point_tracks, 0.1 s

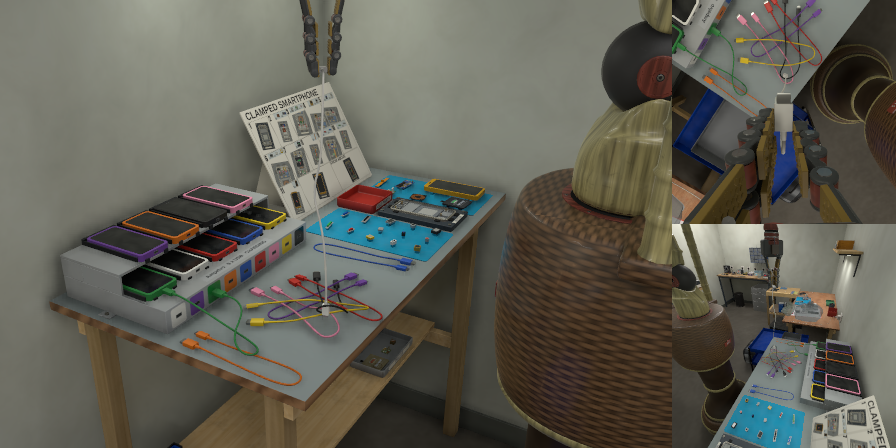R -20 -247 1004, -1 92 40, 99 -5 14, 15. Base. Camera 662, 1 -91 -40
0: (321.5, -23.2, 0.956)
1: (310.4, 61.0, 1.001)
2: (332.9, 60.6, 1.006)
base: (0.000, 0.000, 0.000)

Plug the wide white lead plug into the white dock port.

0: (327.6, -27.9, 0.985)
1: (322.0, 54.2, 1.031)
2: (334.5, 53.6, 1.036)
